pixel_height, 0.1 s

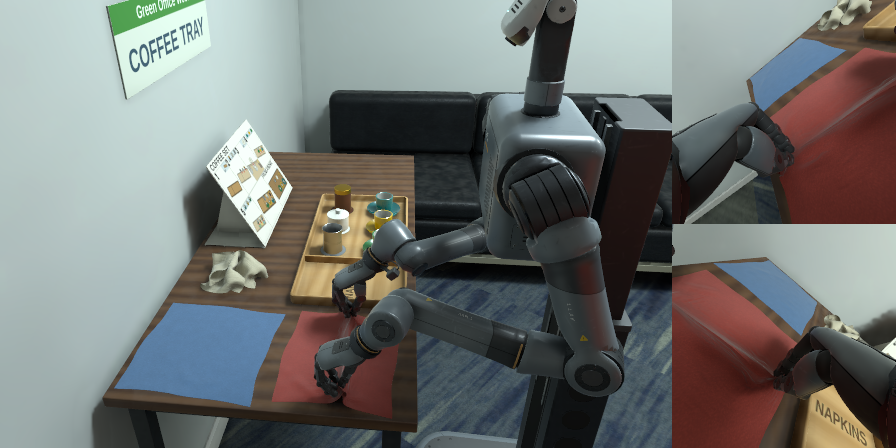R 17 828 1048, 0 100 -4, -100 0 8, 0, tips 16 37 124, 24 51 125, 6 52 125, -13 48 121. L -13 828 818, 1 100 6, 98 0 -18, 0, tips 17 -38 123, 24 -51 125, 6 -52 124, -13 -48 121. Base. Camera 868, -1 49 87, 100 2 0

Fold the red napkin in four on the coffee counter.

R348305054t502514495i499492497m500496498r500500500 L336374056t501490497i499507497m500501500r500499500
